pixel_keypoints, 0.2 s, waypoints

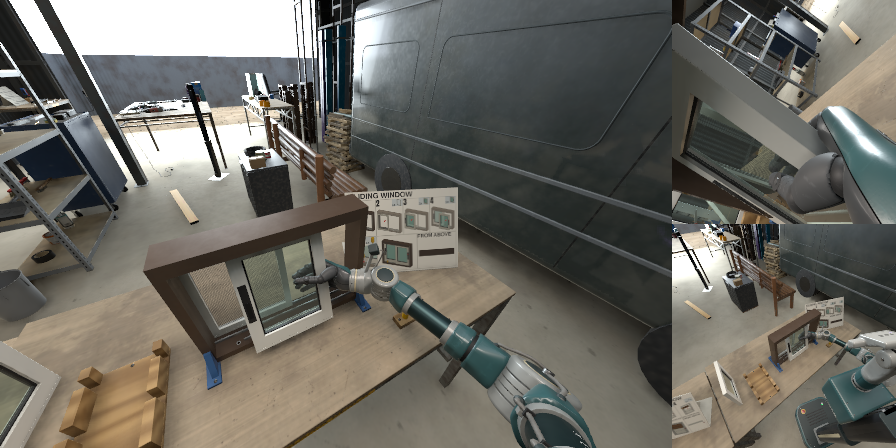R -97 141 576, -88 21 -43, -47 -38 79, 0, tips 16 38 123, 21 51 126, 4 51 124, -13 50 121, -27 49 109. Base. Head -8 35. Camera 630, 0 -82 -58

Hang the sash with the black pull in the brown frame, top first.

R502560498463583497460577497t505537479i497475486m501493496r500497499l500499500 E500500
